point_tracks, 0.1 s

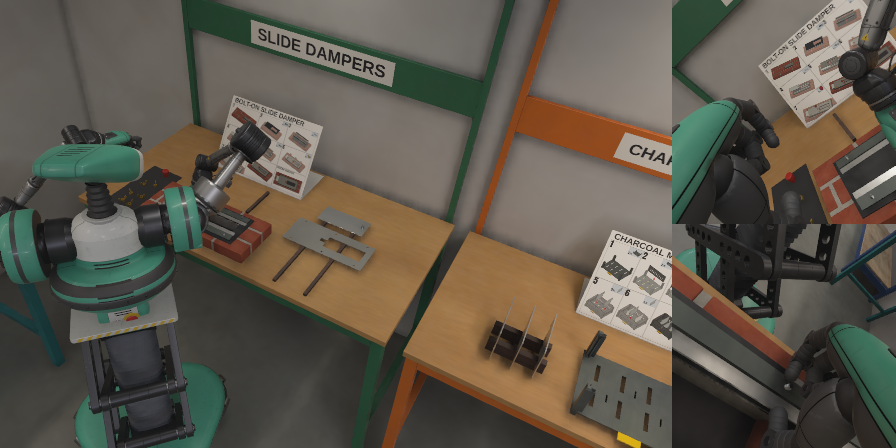R -504 -10 2003, -10 68 73, -48 61 -63, 15, tips 17 24 107, 18 64 107, 6 44 68, -10 42 60, -22 40 55. L -665 -214 1815, 12 54 84, -55 74 -39, 28, tips 16 -17 107, 16 -77 108, 6 -43 74, -10 -40 66, -22 -39 59. Base. Camera 1397, 8 -75 -66
0: (191.9, 196.4, 1.915)
1: (197.9, 217.3, 2.014)
2: (191.7, 223.2, 1.992)
3: (0.017, 0.024, 0.107)
4: (0.018, 0.064, 0.107)
5: (0.006, 0.044, 0.068)
6: (-0.010, 0.042, 0.060)
7: (-0.022, 0.040, 0.055)
10: (113.8, 132.6, 1.714)
11: (125.3, 162.5, 1.805)
12: (135.6, 152.2, 1.824)
13: (0.016, -0.017, 0.107)
14: (0.016, -0.077, 0.108)
15: (0.006, -0.043, 0.074)
16: (-0.010, -0.040, 0.066)
17: (-0.022, -0.039, 0.059)
base: (0.000, 0.000, 0.000)

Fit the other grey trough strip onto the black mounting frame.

0: (191.7, 196.5, 1.914)
1: (197.2, 217.7, 2.011)
2: (192.1, 222.6, 1.993)
3: (0.017, 0.028, 0.105)
4: (0.018, 0.062, 0.106)
5: (0.006, 0.044, 0.067)
6: (-0.010, 0.041, 0.059)
7: (-0.021, 0.040, 0.055)
10: (113.7, 132.6, 1.714)
11: (125.2, 162.6, 1.804)
12: (135.6, 152.2, 1.824)
13: (0.016, -0.016, 0.106)
15: (0.007, -0.044, 0.073)
16: (-0.010, -0.040, 0.065)
17: (-0.021, -0.039, 0.059)
